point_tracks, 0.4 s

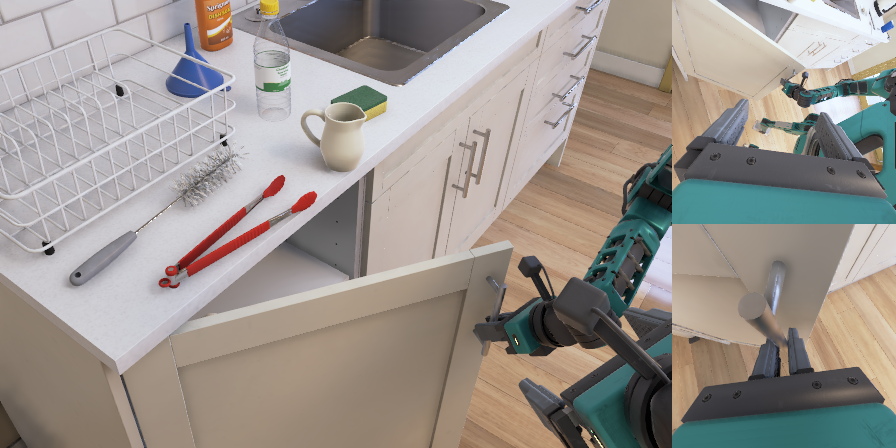R 251 170 1038, -44 19 88, 78 -40 48, 16. L 206 112 514, -2 0 100, 83 -56 2, 94. Camera 1539, 2 -76 -65
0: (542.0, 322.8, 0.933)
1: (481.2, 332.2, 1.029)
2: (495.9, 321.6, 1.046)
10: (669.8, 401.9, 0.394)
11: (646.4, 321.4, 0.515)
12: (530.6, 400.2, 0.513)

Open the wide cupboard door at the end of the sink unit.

0: (550.1, 337.7, 0.914)
1: (490.3, 344.3, 1.013)
2: (498.5, 338.1, 1.023)
10: (668.9, 402.1, 0.394)
11: (645.7, 321.5, 0.515)
12: (530.0, 400.3, 0.513)
